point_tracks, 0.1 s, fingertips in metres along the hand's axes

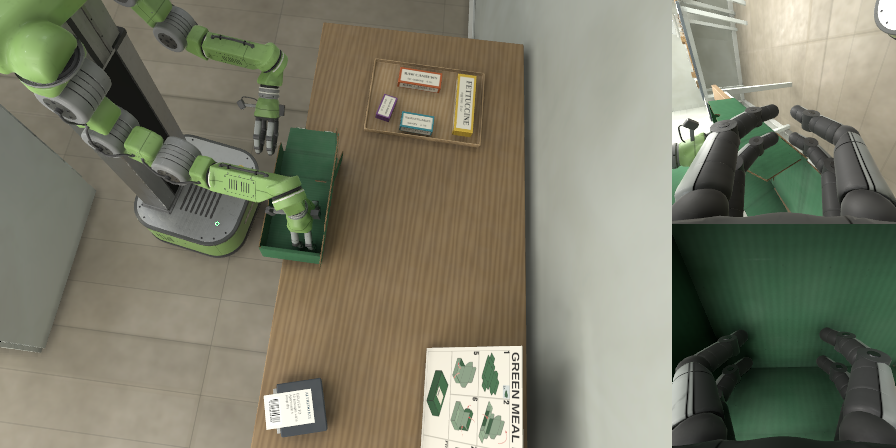R -75 14 1342, 16 34 93, 12 -94 33, 80, tips 19 -48 147, 18 48 147, -18 48 147, -18 -48 147. L -210 -223 1415, -11 94 31, 7 -30 95, 12, tips 18 14 146, 18 -14 147, -18 -14 147, -18 14 147. Base. Camera 2089, 1 -34 -94
0: (298.6, 212.5, 1.231)
1: (305.8, 244.9, 1.326)
2: (310.9, 211.6, 1.358)
3 thumb: (0.019, -0.048, 0.147)
4 index: (0.018, 0.048, 0.147)
5 middle: (-0.018, 0.048, 0.147)
6 ring: (-0.018, -0.048, 0.147)
10: (267.1, 107.1, 1.378)
11: (265.6, 147.4, 1.431)
12: (263.3, 149.1, 1.400)
13 thumb: (0.018, 0.014, 0.146)
14 index: (0.018, -0.014, 0.147)
15 middle: (-0.018, -0.014, 0.147)
16 ring: (-0.018, 0.014, 0.147)
base: (0.000, 0.000, 0.000)

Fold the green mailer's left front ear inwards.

0: (298.6, 214.4, 1.249)
1: (305.6, 246.6, 1.343)
2: (310.7, 213.6, 1.377)
3 thumb: (0.018, -0.049, 0.147)
4 index: (0.018, 0.047, 0.149)
5 middle: (-0.018, 0.048, 0.146)
10: (267.5, 107.6, 1.378)
11: (265.9, 147.8, 1.431)
12: (263.6, 149.5, 1.400)
13 thumb: (0.018, 0.015, 0.146)
14 index: (0.018, -0.013, 0.146)
